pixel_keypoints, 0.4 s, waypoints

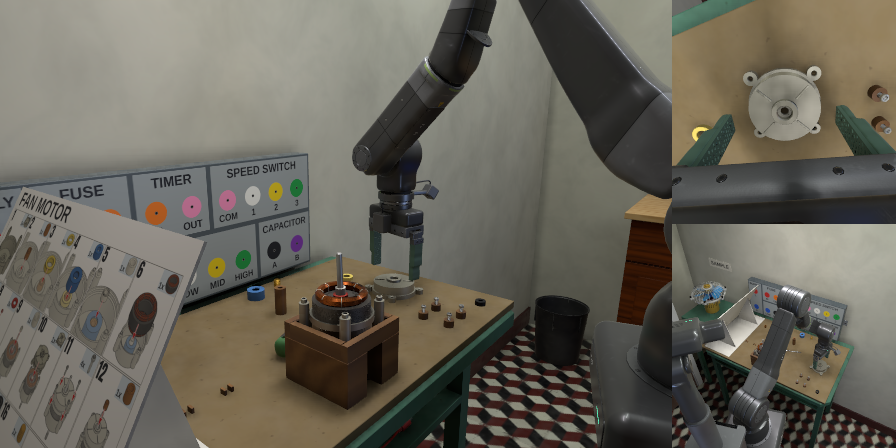R 117 84 946, 1 97 24, 57 20 -80, 104. Base. Camera 381, -1 -97 -24

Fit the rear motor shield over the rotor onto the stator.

R558495507 B500500500
